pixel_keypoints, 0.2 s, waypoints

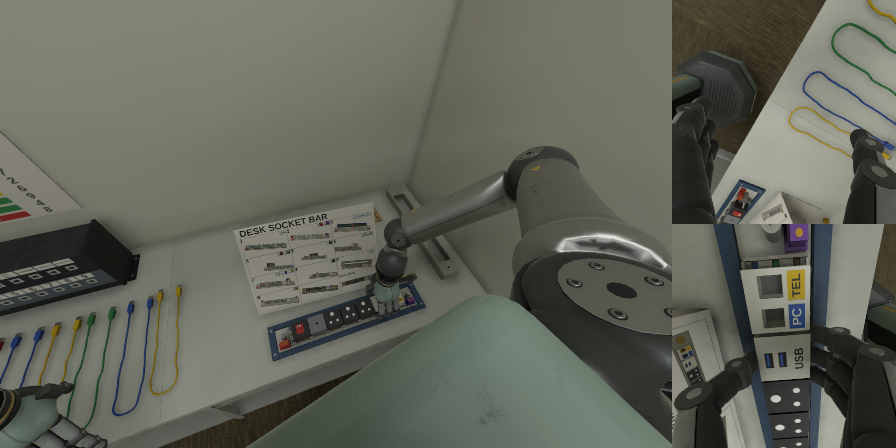R 138 247 824, -1 67 75, 33 71 -63, 43, tips 0 -31 144, 23 30 147, 0 30 147, -23 30 146. L -505 379 502, 1 64 77, -71 -53 46, 126, tips 0 76 145, 23 -74 147, 0 -74 147, -23 -74 147. Base. Head -30 50. Camera 839, 0 -64 -77

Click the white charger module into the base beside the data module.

R548587501539604496546625507t500527491i500485496m500485496r500485496 L180783500231744500250843500i500500500m500500500r500500500 B500500500
